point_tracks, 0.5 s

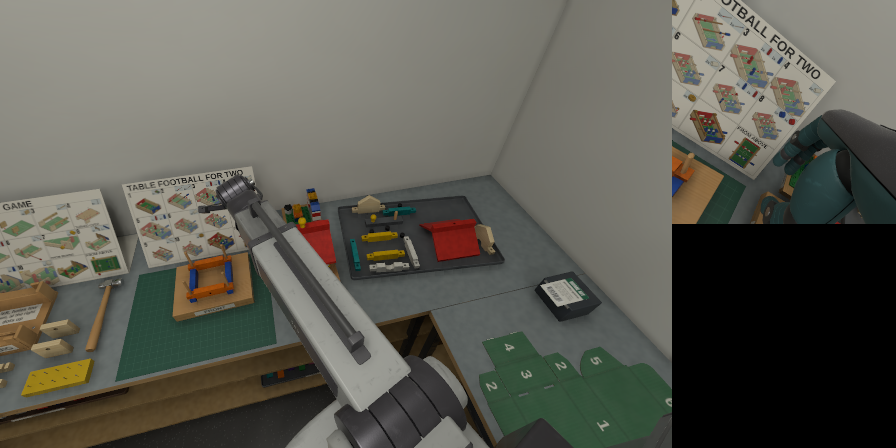R -273 -5 938, -2 71 70, -19 -69 69, 32, tips 15 24 122, 23 71 123, 6 71 123, -8 31 78, -18 32 70. Base. Head -36 46. Camera 912, 0 -69 -72
0: (236.2, 190.0, 0.853)
1: (244.0, 227.4, 0.920)
2: (244.2, 215.4, 0.956)
3: (0.015, 0.024, 0.122)
4: (0.023, 0.071, 0.123)
5: (0.006, 0.071, 0.123)
6: (-0.008, 0.031, 0.078)
7: (-0.018, 0.032, 0.070)
base: (0.000, 0.000, 0.000)
head: (-0.622, 0.808)

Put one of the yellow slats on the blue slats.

0: (279.3, 177.9, 0.888)
1: (283.6, 215.1, 0.953)
2: (282.5, 204.1, 0.989)
3: (0.015, 0.025, 0.122)
head: (-0.620, 0.809)
